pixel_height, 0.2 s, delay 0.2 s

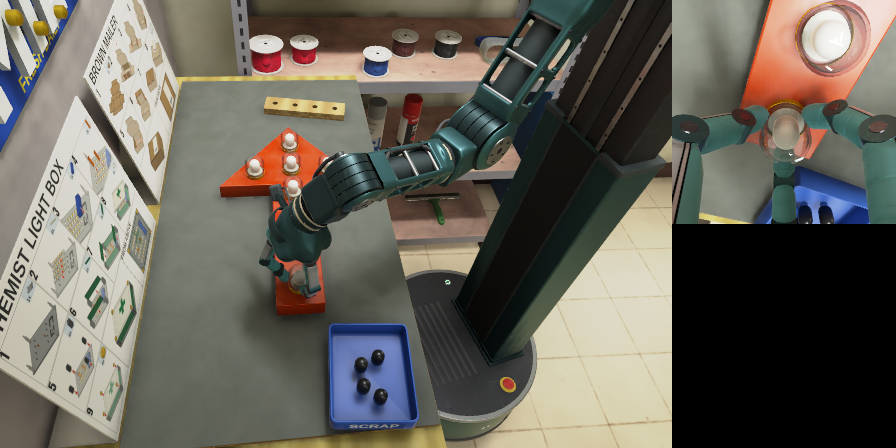R -23 684 470, -1 100 0, 100 1 -5, 31, tips 0 -22 152, 21 12 151, -22 13 151. Base. Camera 751, 4 76 65, 100 -6 0

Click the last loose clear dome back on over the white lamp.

R298281051500500499485t500524487i470483481m529483482 B500500500
